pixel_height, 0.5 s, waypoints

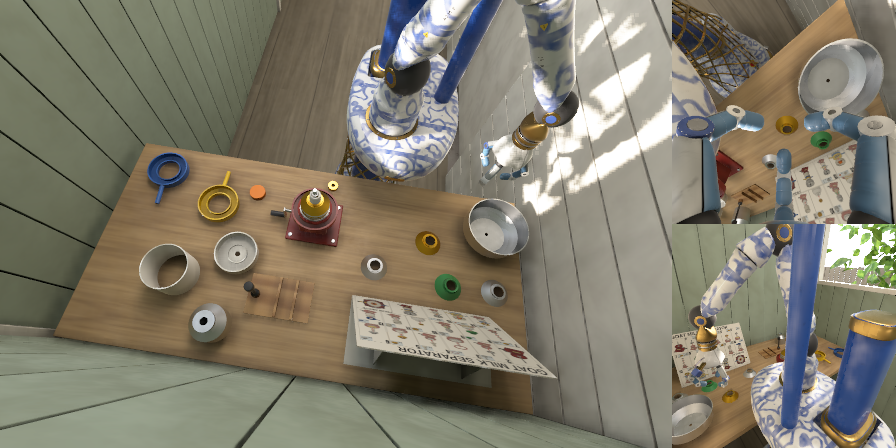R 470 701 453, 0 100 0, 25 0 -97, 48, tips 0 -32 134, 28 16 133, -27 16 133. Base. Camera 942, 6 92 39, 100 -6 0

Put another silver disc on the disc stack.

R498239146500500500501t500499500i500500500m500500500 B500500500
